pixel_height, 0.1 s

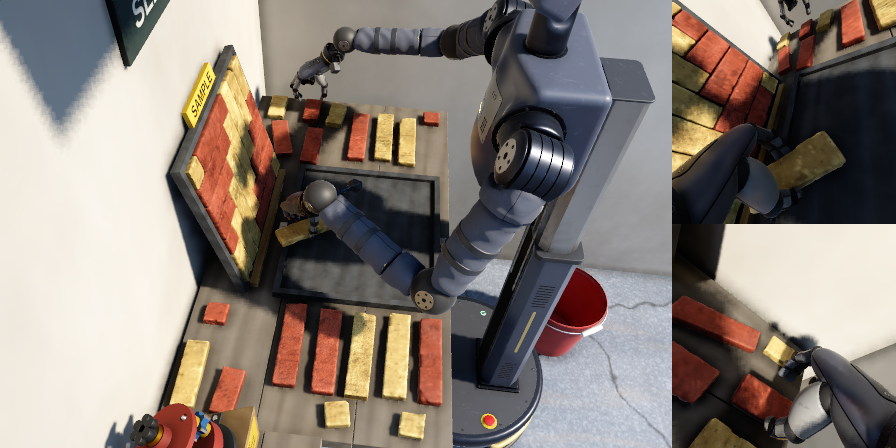R -54 1121 1508, 2 100 0, -99 2 11, 56, tips 15 11 125, 24 82 125, 6 82 125, -10 41 66, -21 39 60. L -52 1122 983, 1 100 -3, 49 -3 -87, 44, tips 15 -18 124, 24 -77 125, 7 -77 125, -10 -42 56, -22 -42 51. Base. Camera 1176, 2 75 66, 100 -2 0

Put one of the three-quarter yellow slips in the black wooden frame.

R310096055500500500501t500500500i500500500m501500500r500500500l500500500 L314206055501527500485t505460485i498523495m499521493r500500500l500500500 B500500500
